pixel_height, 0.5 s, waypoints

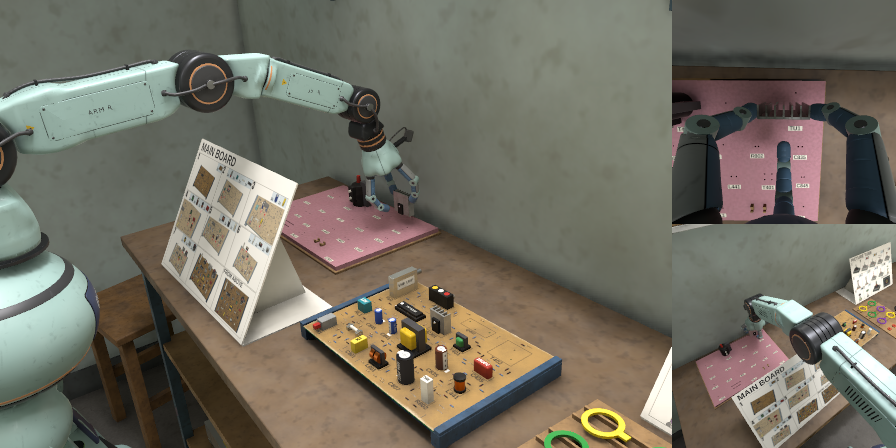R 87 538 1346, 29 94 19, 7 17 -98, 58, tips 0 -40 147, 33 20 147, -28 16 146. Base. Camera 626, -4 40 92, 100 9 0

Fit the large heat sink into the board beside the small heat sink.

R396193100500500500481t500507499i494493498m503499499 B500500500
